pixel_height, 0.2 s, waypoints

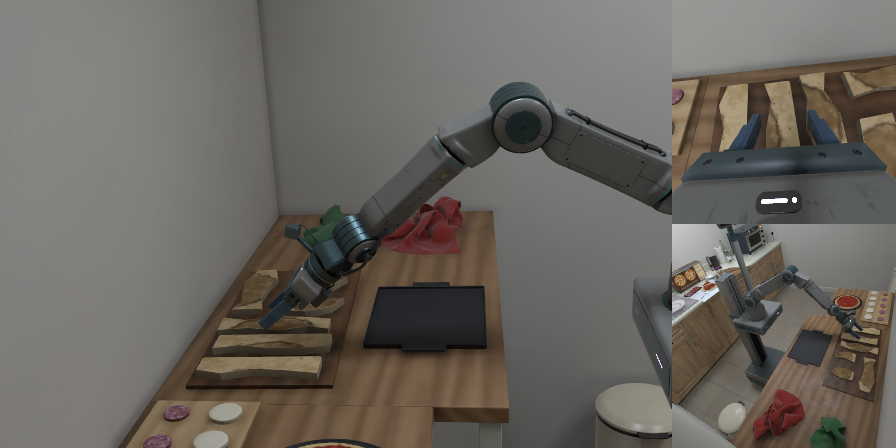R -165 630 1431, -75 65 13, 17 0 99, 67. Base. Camera 707, -2 31 95, 100 7 0

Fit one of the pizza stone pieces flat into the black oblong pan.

R269317069500499501500 B500500500
